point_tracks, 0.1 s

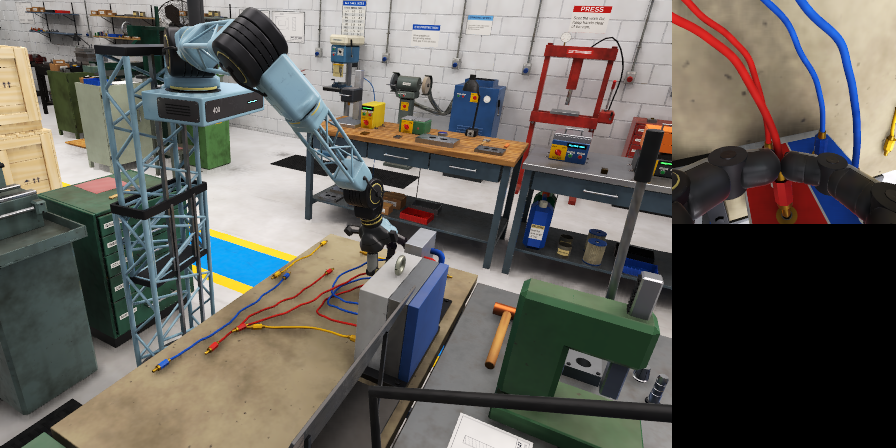R 151 136 1323, 28 80 53, 52 -59 62, 0, tips 0 -15 158, 30 105 171, 0 7 161, -30 106 171. Base. Camera 746, 5 -92 -40
0: (376.2, 237.2, 1.260)
1: (383.9, 270.9, 1.317)
2: (387.0, 266.5, 1.329)
3: (0.000, -0.015, 0.158)
4: (0.030, 0.105, 0.171)
5: (0.000, 0.007, 0.161)
6: (-0.030, 0.106, 0.171)
base: (0.000, 0.000, 0.000)

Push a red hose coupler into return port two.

0: (377.2, 238.0, 1.260)
1: (385.0, 271.6, 1.318)
2: (388.0, 267.2, 1.330)
3: (0.000, -0.011, 0.156)
4: (0.030, 0.100, 0.174)
5: (0.000, 0.001, 0.158)
6: (-0.030, 0.102, 0.173)
